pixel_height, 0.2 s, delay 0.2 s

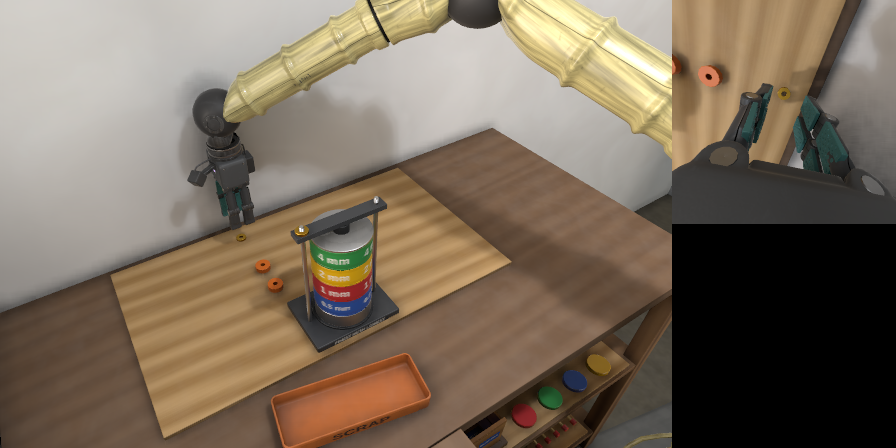R -225 665 814, 0 100 0, -50 0 87, 40. Base. Camera 748, -2 65 76, 100 3 0

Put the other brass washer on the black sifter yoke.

R237215073 B500500500
